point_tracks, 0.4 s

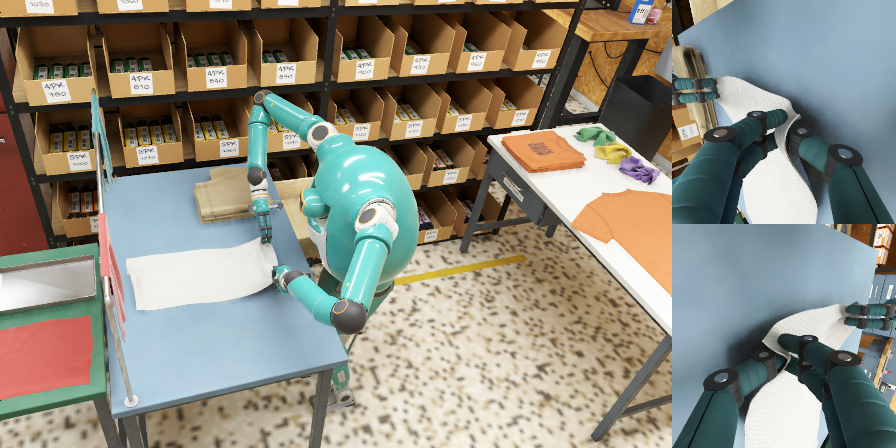R -257 56 2097, 15 99 -8, 31 -13 -94, 0, tips 0 -4 145, 12 2 146, -12 3 148. L -199 184 1962, -32 4 94, 10 99 -1, 0, tips 0 2 145, 12 -5 146, -12 -5 147. Base. Camera 2279, 10 -75 -65
0: (260.1, 206.0, 2.107)
1: (264.1, 238.5, 2.106)
2: (265.1, 238.0, 2.087)
3: (0.000, -0.004, 0.145)
4: (0.012, 0.002, 0.146)
5: (-0.012, 0.003, 0.148)
10: (285.2, 278.7, 1.849)
11: (277.0, 279.8, 1.962)
12: (276.4, 274.0, 1.962)
13: (0.000, 0.002, 0.145)
14: (0.012, -0.005, 0.146)
15: (-0.012, -0.005, 0.147)
base: (0.000, 0.000, 0.000)

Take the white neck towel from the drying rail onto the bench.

0: (262.6, 207.4, 2.115)
1: (266.8, 239.8, 2.114)
2: (267.9, 239.2, 2.095)
3: (0.000, 0.022, 0.129)
4: (0.012, -0.017, 0.135)
5: (-0.012, -0.020, 0.135)
10: (288.1, 280.0, 1.857)
11: (280.0, 280.9, 1.971)
12: (279.4, 275.1, 1.971)
13: (0.000, -0.023, 0.129)
14: (0.012, 0.016, 0.136)
15: (-0.012, 0.017, 0.135)
